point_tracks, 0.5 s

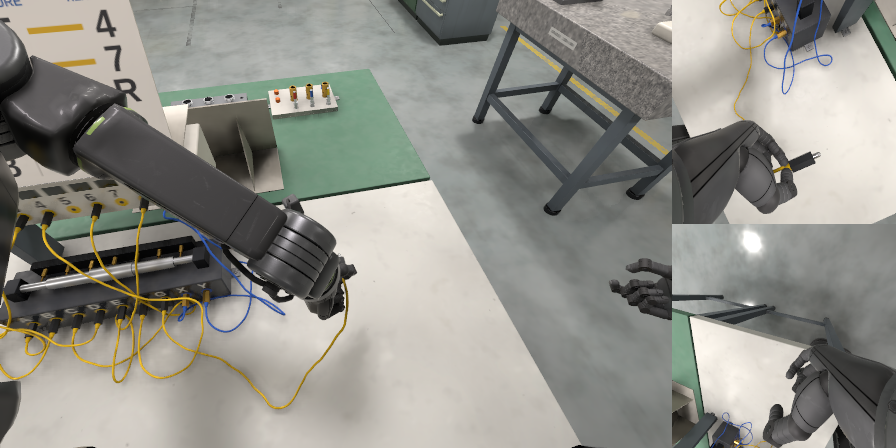R 434 80 486, -92 -19 34, 18 59 79, 23, tips 14 15 90, 14 64 92, 6 37 63, -8 34 55, -18 33 50. L 17 87 496, 68 1 73, 55 -67 -50, 0, tips 14 -29 91, 16 -43 92, 5 -38 53, -9 -36 47, -18 -35 43. Base. Head 0 53. Camera 672, -1 -60 -80
0: (719.7, 294.9, 0.445)
1: (623.2, 267.9, 0.469)
2: (608.5, 280.5, 0.503)
3: (0.014, 0.015, 0.090)
4: (0.014, 0.064, 0.092)
5: (0.006, 0.037, 0.063)
6: (-0.008, 0.034, 0.055)
7: (-0.018, 0.033, 0.050)
10: (285.2, 289.0, 0.408)
11: (349.3, 274.6, 0.491)
12: (342.1, 281.9, 0.501)
13: (0.014, -0.029, 0.091)
14: (0.016, -0.043, 0.092)
15: (0.005, -0.038, 0.053)
16: (-0.009, -0.036, 0.047)
17: (-0.018, -0.035, 0.043)
base: (0.000, 0.000, 0.000)
head: (-0.002, 0.919)

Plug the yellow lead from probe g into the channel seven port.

0: (719.2, 294.6, 0.444)
1: (622.6, 267.5, 0.468)
2: (607.8, 280.3, 0.503)
4: (0.013, 0.065, 0.092)
10: (284.1, 288.9, 0.408)
11: (348.4, 274.4, 0.491)
12: (341.3, 281.8, 0.501)
13: (0.015, -0.037, 0.088)
14: (0.017, -0.037, 0.088)
base: (-0.031, 0.127, 0.088)
